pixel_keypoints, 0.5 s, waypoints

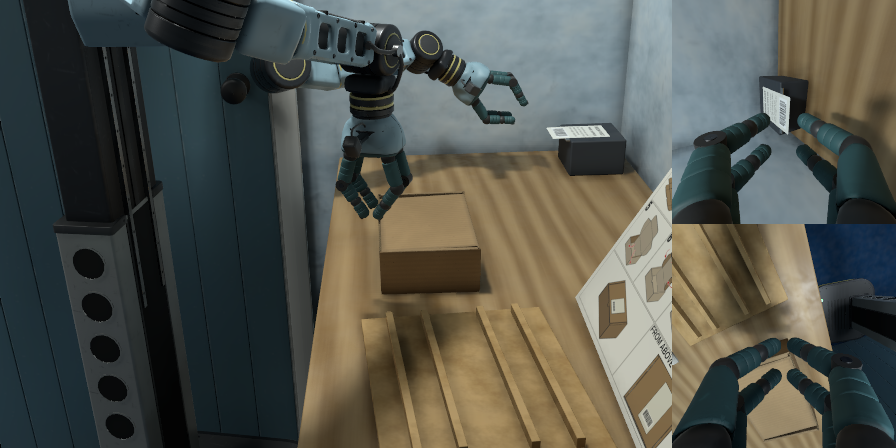R 56 -27 1151, 5 91 40, -93 -10 35, 5, tips 18 -10 131, 19 11 131, -19 10 131, -19 -10 131. L 360 -236 1653, 86 47 18, -50 79 36, 26, tips 19 21 131, 19 -21 131, -19 -21 131, -19 21 131. Base. Camera 610, -5 -91 -40

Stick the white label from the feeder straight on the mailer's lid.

R534350496546474496527471497t500500500i500500500m500500500r500500500 L625279497667340498681308497i500500500m500500500r500500500 B501507492
